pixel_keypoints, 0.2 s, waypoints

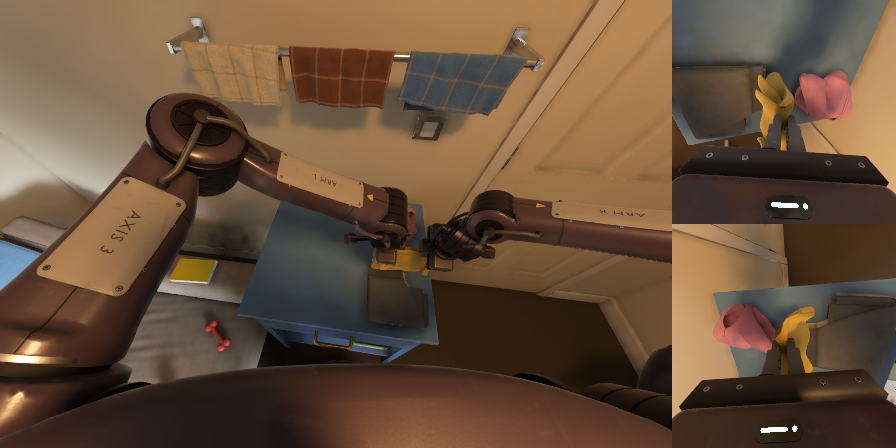R 260 81 645, 5 24 97, -12 97 -23, 8. L 150 70 652, 22 26 94, 11 -97 24, 7. Base. Camera 744, 0 -60 -80

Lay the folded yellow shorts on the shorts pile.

R605546503588541503587550508 L549536502549535502549544508 B500500500
